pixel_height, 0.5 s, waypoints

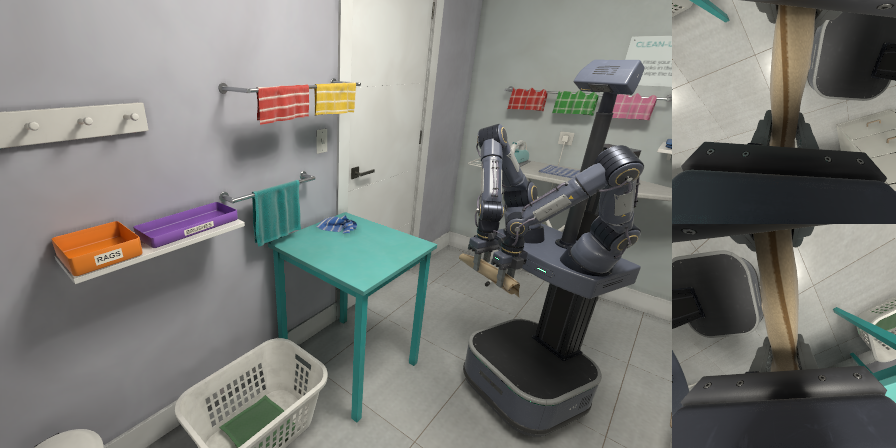R 555 713 1243, 1 100 0, -92 1 -38, 31. L 599 714 1133, 0 100 0, 93 0 38, 30. Base. Camera 796, 0 40 92, 100 -1 0

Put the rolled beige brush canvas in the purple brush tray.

R480265083500500500496 L503281082500500500496 B509511484
